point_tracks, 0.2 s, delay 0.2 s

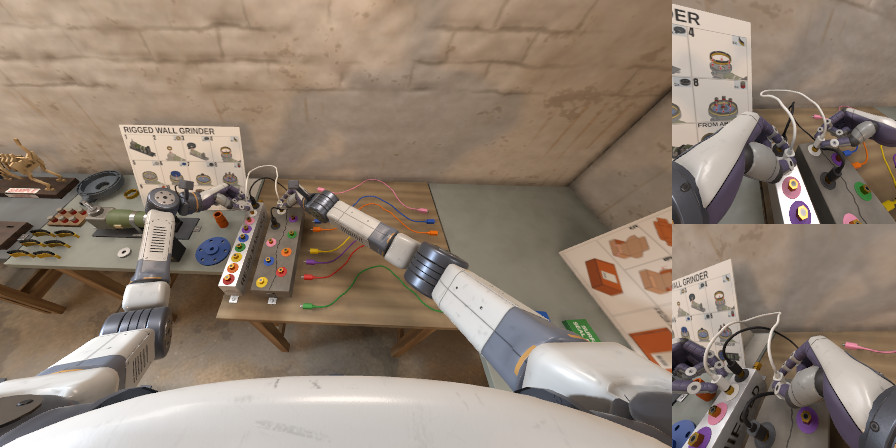R -189 -71 779, -79 35 51, 4 -80 60, 2, tips 17 35 124, 16 59 126, 7 45 62, -10 43 56, -22 42 51. L -297 -63 745, 75 40 52, -3 81 -58, 2, tips 17 -35 124, 16 -59 125, 7 -45 63, -11 -43 56, -22 -41 51. Base. Head 0 52. Camera 656, 0 -62 -78
0: (305.5, 187.8, 0.718)
1: (280.2, 204.9, 0.773)
2: (281.3, 200.3, 0.786)
3: (0.017, 0.035, 0.124)
4: (0.016, 0.059, 0.126)
5: (0.007, 0.045, 0.062)
6: (-0.010, 0.043, 0.056)
7: (-0.022, 0.042, 0.051)
10: (207.7, 186.5, 0.682)
11: (244.7, 206.6, 0.739)
12: (246.4, 201.7, 0.751)
13: (0.017, -0.035, 0.124)
14: (0.016, -0.059, 0.125)
15: (0.007, -0.045, 0.063)
16: (-0.011, -0.043, 0.056)
17: (-0.022, -0.041, 0.051)
base: (0.000, 0.000, 0.000)
head: (0.000, 0.901)

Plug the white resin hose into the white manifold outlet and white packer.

0: (305.1, 187.6, 0.718)
1: (279.8, 205.7, 0.771)
2: (281.3, 199.7, 0.788)
3: (0.015, 0.031, 0.124)
4: (0.015, 0.064, 0.125)
5: (0.007, 0.045, 0.070)
6: (-0.010, 0.040, 0.065)
7: (-0.021, 0.040, 0.057)
10: (207.8, 186.3, 0.683)
11: (244.4, 207.3, 0.737)
12: (246.6, 201.2, 0.753)
13: (0.019, -0.032, 0.124)
14: (0.016, -0.063, 0.125)
head: (-0.002, 0.900)
